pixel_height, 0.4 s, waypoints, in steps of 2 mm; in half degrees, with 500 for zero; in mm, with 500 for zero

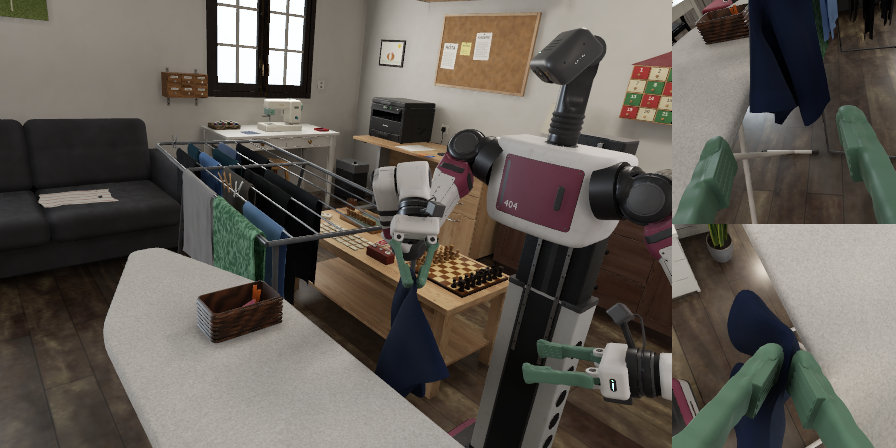R 176 374 757, 0 76 -65, -100 -1 0, 4. L 362 424 606, -75 34 57, 60 0 80, 71. Camera 1413, 3 34 94, 100 -8 0

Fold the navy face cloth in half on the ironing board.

R413280520500500500501 L540360495
